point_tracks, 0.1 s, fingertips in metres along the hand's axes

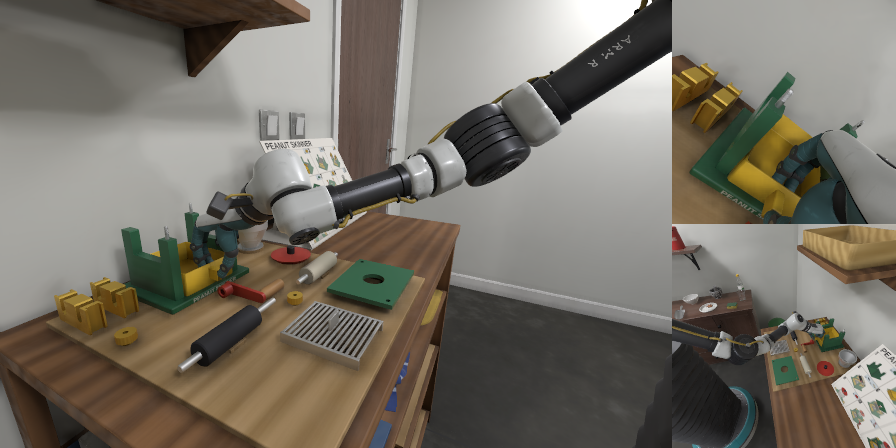R -217 76 564, -22 90 39, -86 -36 35, 21, tips 15 27 124, 24 64 125, 7 64 125, -10 42 56, -22 42 51. Base. Camera 303, 2 -96 -29
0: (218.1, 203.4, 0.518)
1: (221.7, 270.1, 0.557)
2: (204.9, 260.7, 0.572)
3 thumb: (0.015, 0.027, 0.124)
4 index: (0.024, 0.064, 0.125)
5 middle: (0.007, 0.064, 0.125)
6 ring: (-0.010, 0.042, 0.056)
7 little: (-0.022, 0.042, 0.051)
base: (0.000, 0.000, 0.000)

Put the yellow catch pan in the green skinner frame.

0: (218.3, 203.5, 0.518)
1: (218.9, 268.5, 0.559)
2: (207.6, 262.2, 0.569)
3 thumb: (0.016, 0.029, 0.124)
4 index: (0.024, 0.063, 0.125)
5 middle: (0.007, 0.063, 0.125)
6 ring: (-0.010, 0.043, 0.056)
